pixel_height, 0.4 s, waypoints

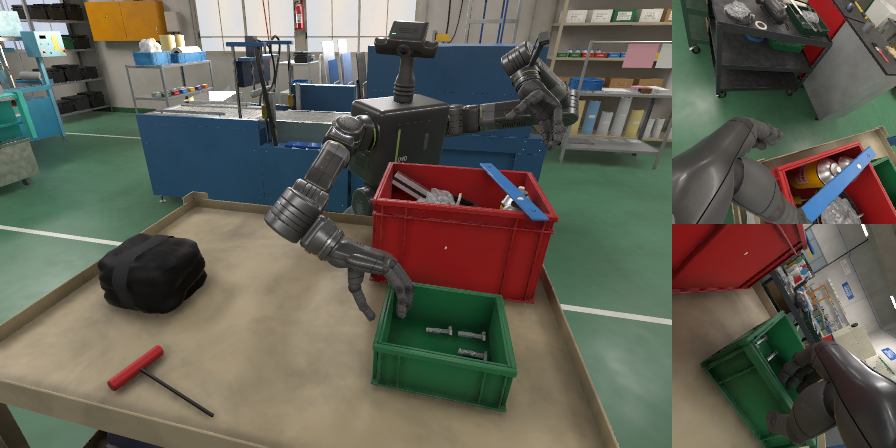R 81 419 519, 26 90 -34, 96 -28 1, 35, tips 15 22 124, 21 71 126, 4 72 125, -12 72 122, -28 74 109. L 462 202 912, -53 55 -64, -84 -39 37, 96, tips 15 12 123, 21 -106 124, 4 -106 125, -13 -107 122, -28 -104 102. Camera 499, 0 44 90, 100 0 0

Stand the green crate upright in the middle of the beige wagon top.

R383327039501500501485t500508500i500491500m500491500r500491500l500491500 L532127297500500500500
